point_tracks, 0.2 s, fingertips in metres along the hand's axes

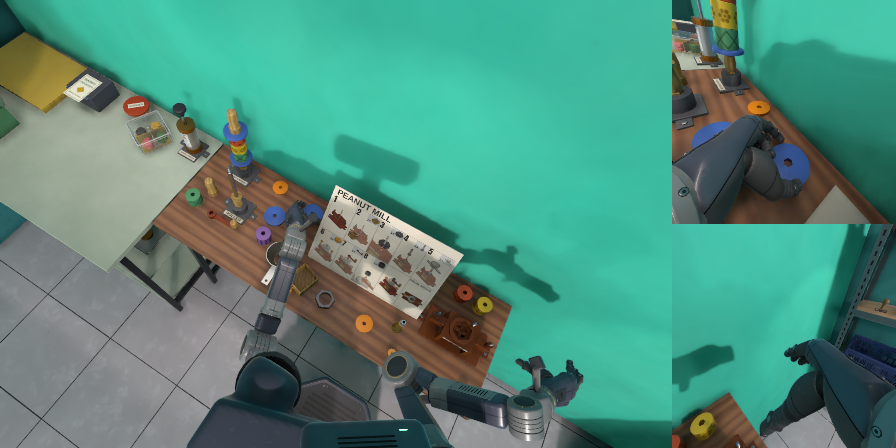R 522 350 977, 13 -15 98, 99 3 -13, 96, tips 15 -12 123, 21 106 124, 4 106 125, -13 107 122, -28 104 102. L -89 -40 1369, 50 -11 86, 64 72 -28, 42, tips 15 -9 124, 15 -88 125, 6 -44 74, -10 -41 66, -22 -39 59. Base. Camera 1245, 9 -42 -90
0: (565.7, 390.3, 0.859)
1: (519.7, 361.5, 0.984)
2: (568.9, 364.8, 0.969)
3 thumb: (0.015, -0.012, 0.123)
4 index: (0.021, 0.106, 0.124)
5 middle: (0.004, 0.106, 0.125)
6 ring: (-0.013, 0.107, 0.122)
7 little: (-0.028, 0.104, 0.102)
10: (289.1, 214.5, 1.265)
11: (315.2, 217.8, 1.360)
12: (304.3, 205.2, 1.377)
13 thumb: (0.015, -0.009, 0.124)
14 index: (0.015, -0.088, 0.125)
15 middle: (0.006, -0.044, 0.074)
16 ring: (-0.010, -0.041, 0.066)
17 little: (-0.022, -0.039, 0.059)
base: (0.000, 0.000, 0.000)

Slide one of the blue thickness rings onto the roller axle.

0: (565.7, 390.4, 0.859)
1: (519.8, 361.5, 0.984)
2: (569.0, 364.9, 0.969)
10: (289.4, 214.8, 1.266)
11: (313.3, 215.6, 1.365)
12: (306.0, 207.3, 1.376)
13 thumb: (0.015, -0.016, 0.124)
14 index: (0.015, -0.076, 0.125)
16 ring: (-0.010, -0.040, 0.065)
17 little: (-0.021, -0.040, 0.059)
